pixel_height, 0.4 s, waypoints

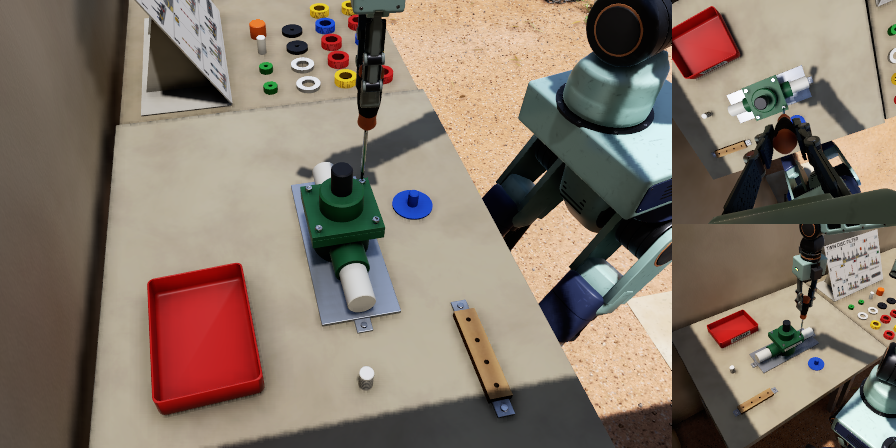R 46 441 660, 0 100 0, -11 0 99, 32. Base. Camera 717, 0 74 67, 100 -1 0

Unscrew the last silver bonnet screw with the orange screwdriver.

R368082277500602500492 B500500500
